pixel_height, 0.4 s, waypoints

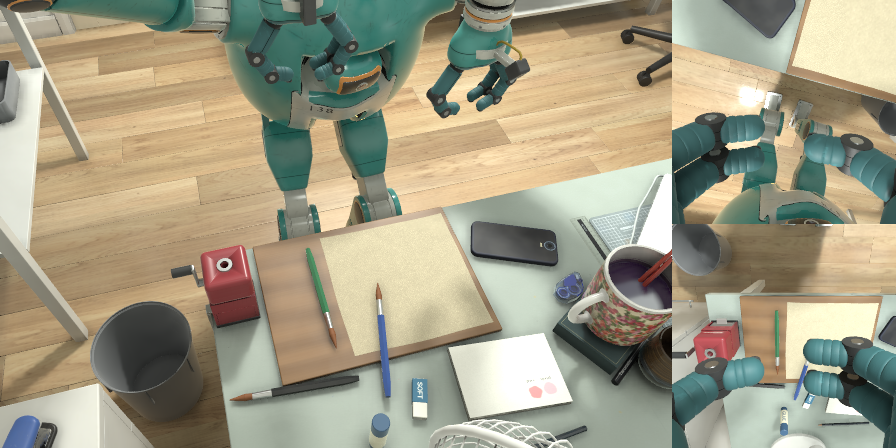R -41 443 578, 0 100 0, 95 0 31, 24, tips 0 -21 130, 12 20 130, -12 20 130. L 190 541 632, 0 100 0, -89 0 -46, 24, tips 0 21 129, 12 -20 130, -12 -20 130. Base. Camera 767, 0 79 61, 100 0 0

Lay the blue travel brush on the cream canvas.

R290106299500469500500t500500500i500501500m500501500 L446152200499430499500t500500500i500500500m500500500
